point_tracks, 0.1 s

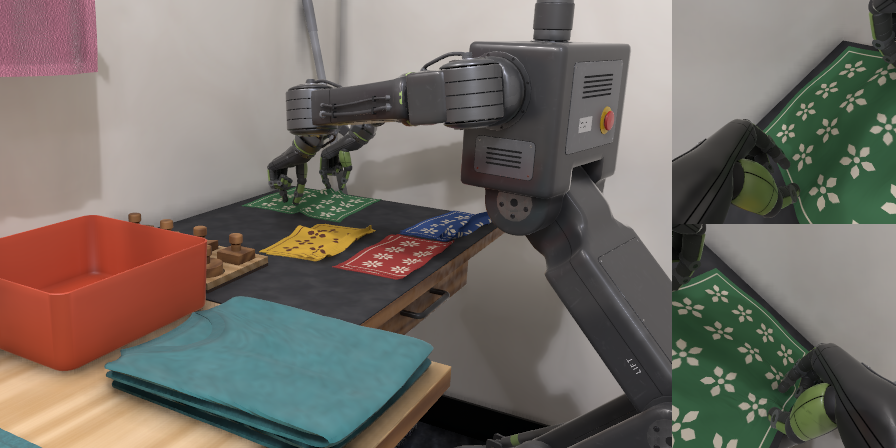R -3 -103 1878, -2 97 26, -93 -12 36, 10, tips 15 29 124, 15 65 125, 7 44 74, -10 40 66, -22 40 59. L -109 -62 1714, -2 96 28, 77 19 -61, 9, tips 15 -30 125, 15 -64 126, 7 -44 75, -10 -40 66, -21 -39 60. Base. Camera 1201, 2 -96 -27
0: (335.1, 137.8, 1.847)
1: (339.3, 184.1, 1.872)
2: (328.6, 183.0, 1.883)
3: (0.015, 0.029, 0.124)
4: (0.015, 0.065, 0.125)
5: (0.007, 0.044, 0.074)
6: (-0.010, 0.040, 0.066)
7: (-0.022, 0.040, 0.059)
10: (289.8, 147.4, 1.681)
11: (293.9, 198.2, 1.705)
12: (285.1, 196.1, 1.723)
13: (0.015, -0.030, 0.125)
14: (0.015, -0.064, 0.126)
15: (0.007, -0.044, 0.075)
16: (-0.010, -0.040, 0.066)
17: (-0.021, -0.039, 0.060)
base: (0.000, 0.000, 0.000)

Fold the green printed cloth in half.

0: (335.4, 134.6, 1.843)
1: (343.0, 181.7, 1.866)
2: (323.1, 178.9, 1.885)
3: (0.015, 0.012, 0.124)
4: (0.015, 0.082, 0.125)
5: (0.007, 0.044, 0.073)
7: (-0.021, 0.039, 0.060)
10: (290.6, 144.6, 1.678)
11: (298.5, 196.7, 1.693)
12: (280.5, 192.1, 1.729)
13: (0.015, -0.010, 0.125)
14: (0.015, -0.084, 0.125)
